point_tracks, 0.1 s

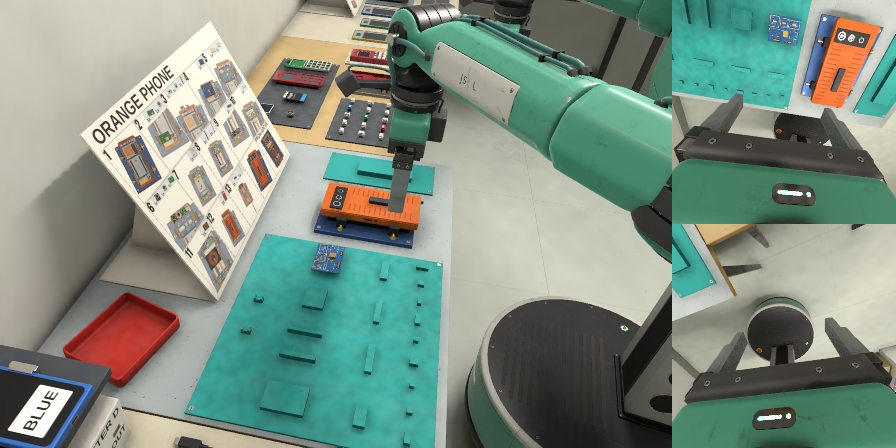R 328 -303 1087, -5 76 64, 34 -59 73, 110. L 94 -64 759, -7 78 63, 19 -61 77, 110. Base. Camera 1406, 6 -76 -64
0: (508.1, 18.4, 1.010)
1: (488.9, 89.8, 1.039)
2: (496.3, 65.4, 1.134)
10: (413.1, 102.8, 0.684)
11: (403.8, 156.1, 0.809)
12: (395.1, 204.9, 0.709)
base: (0.000, 0.000, 0.000)

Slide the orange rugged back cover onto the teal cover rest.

0: (508.2, 18.4, 1.010)
1: (489.0, 89.7, 1.039)
2: (496.3, 65.4, 1.134)
10: (413.0, 104.2, 0.704)
11: (404.5, 154.0, 0.831)
12: (396.2, 203.1, 0.733)
